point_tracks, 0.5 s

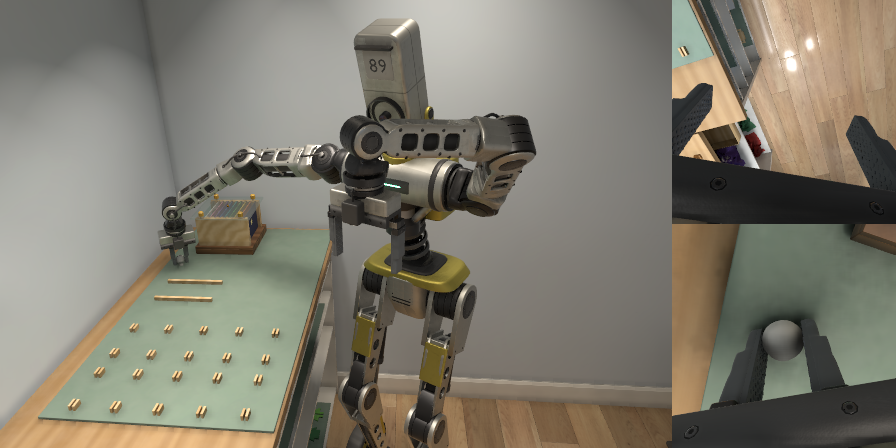R -528 121 1806, -4 82 58, 92 -20 35, 29. L 52 56 914, 4 91 41, 80 22 -56, 110. Base. Camera 860, -4 -91 -41
0: (174.7, 230.2, 1.736)
1: (172.1, 260.3, 1.797)
2: (186.7, 257.1, 1.814)
10: (363.6, 190.0, 0.865)
11: (397.9, 265.2, 0.878)
12: (334.7, 246.3, 0.950)
base: (0.000, 0.000, 0.000)

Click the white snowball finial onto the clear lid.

0: (171.9, 212.1, 1.711)
1: (173.7, 242.4, 1.777)
2: (179.8, 241.1, 1.784)
